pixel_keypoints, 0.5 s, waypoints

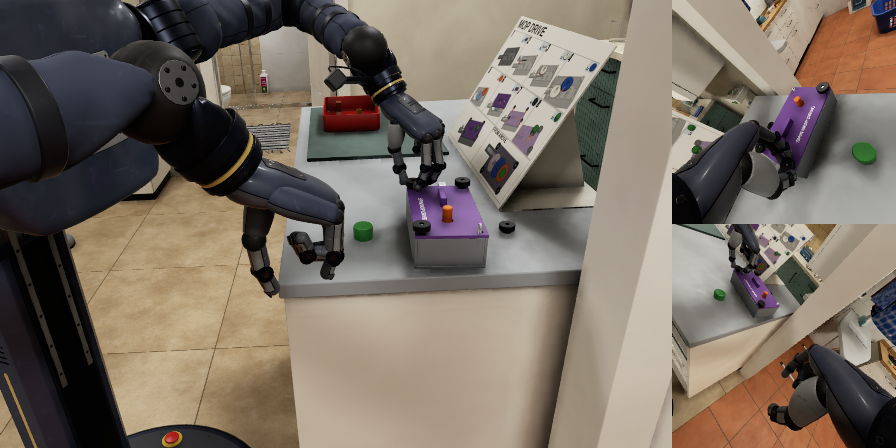R -35 50 528, 4 89 45, 90 -23 36, 27, tips 15 17 124, 15 75 125, 6 43 74, -10 41 66, -21 39 59. L 126 -73 882, 4 89 46, -78 -26 57, 15, tips 16 -31 124, 24 -61 125, 6 -61 125, -10 -41 57, -21 -41 52. Base. Camera 1286, -4 -89 -45

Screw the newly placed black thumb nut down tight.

R454401500443582501483566498t500500500i500500500m500500500l500499499 L578323502574428499578434501t499482494i499510497m500509496r500500499l500499499 B500500500
